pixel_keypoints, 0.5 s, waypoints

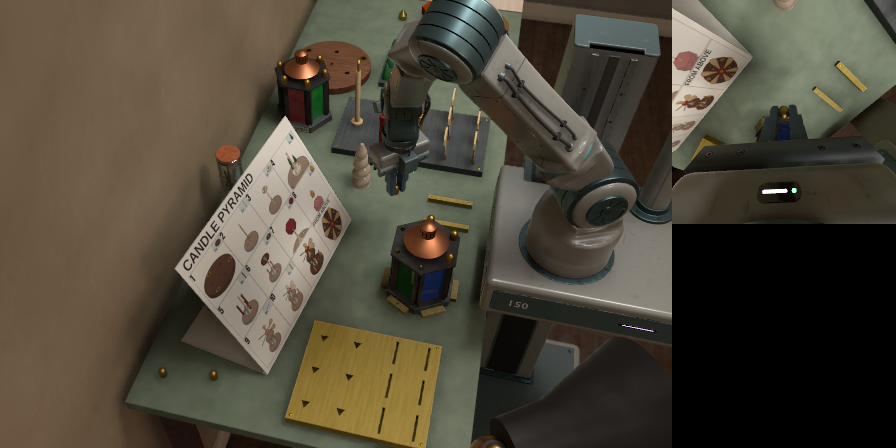R 122 -76 1383, 1 65 76, 88 -37 31, 13. Base. Camera 1145, 0 -65 -76

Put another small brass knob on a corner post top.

R562377501555445502562440499 B556500499
